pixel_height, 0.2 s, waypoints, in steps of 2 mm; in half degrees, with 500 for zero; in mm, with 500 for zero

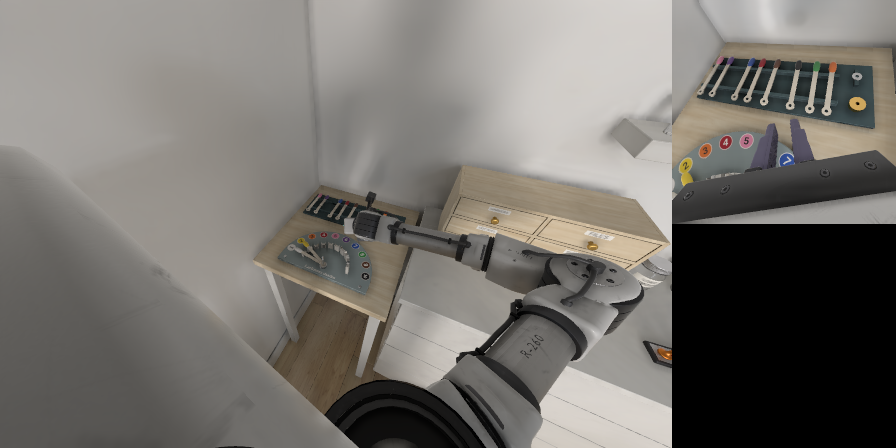R 80 538 547, 0 70 71, 100 0 0, 19. Camera 1418, 0 70 72, 100 0 0

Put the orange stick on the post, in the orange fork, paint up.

R372219440499527500500
